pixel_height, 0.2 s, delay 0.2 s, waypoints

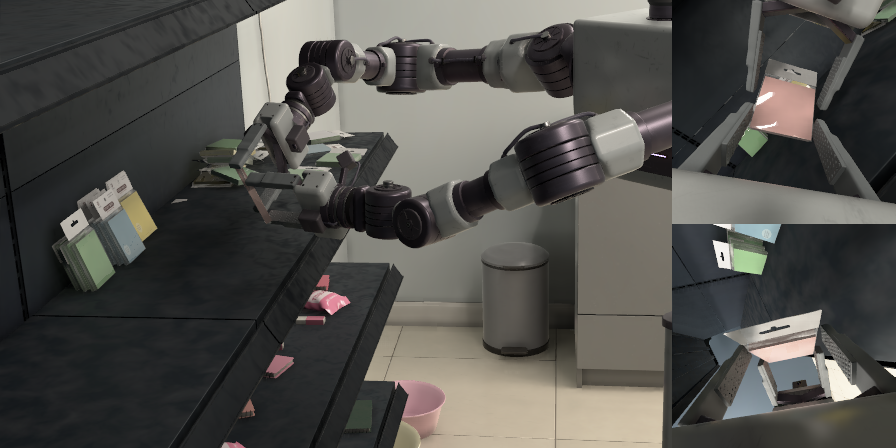R -165 455 1756, -46 53 -71, 27 85 46, 94. L -143 469 1716, -86 0 51, 28 84 46, 78. Camera 568, -2 29 96, 100 6 0

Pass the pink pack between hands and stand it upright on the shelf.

R248186110501501501500 L262198099501499499491
